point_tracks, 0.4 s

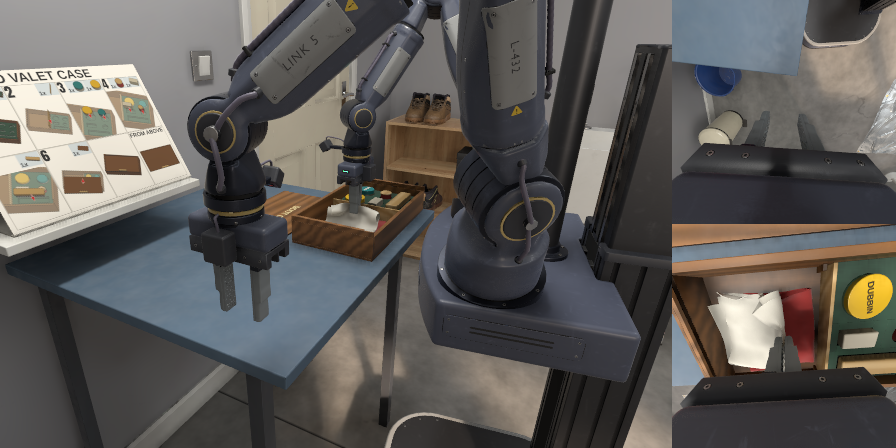R 47 -40 1083, -1 92 39, 46 -34 82, 2. L -116 101 553, -1 92 39, 90 18 -40, 40. Base. Camera 451, 1 -92 -39
0: (355.4, 159.3, 1.036)
1: (352.1, 208.2, 1.074)
2: (355.9, 205.4, 1.092)
10: (235.9, 215.0, 0.506)
11: (262.9, 309.7, 0.540)
12: (224.3, 297.6, 0.565)
base: (0.000, 0.000, 0.000)

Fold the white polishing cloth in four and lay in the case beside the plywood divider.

0: (359.6, 167.1, 1.065)
1: (356.3, 214.4, 1.103)
2: (359.8, 211.8, 1.121)
10: (235.8, 215.0, 0.506)
11: (262.9, 309.7, 0.541)
12: (224.3, 297.6, 0.565)
